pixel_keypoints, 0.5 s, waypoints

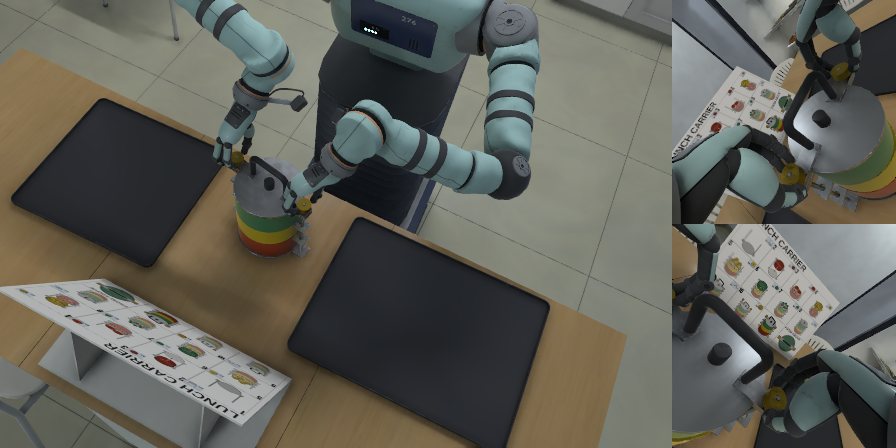R -185 -128 1136, -9 49 87, -67 62 -41, 25, tips 13 21 104, 21 59 105, 5 59 104. L -56 -37 1096, -7 49 87, 87 -39 30, 25, tips 14 -21 104, 21 -59 105, 5 -59 105. Base. Camera 1125, 8 -49 -87

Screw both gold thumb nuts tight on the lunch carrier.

R395334501400384501400409500t500501500i499497500m500500501 L469410499468454502466481496t499497500i499502500m501504500 B500500500
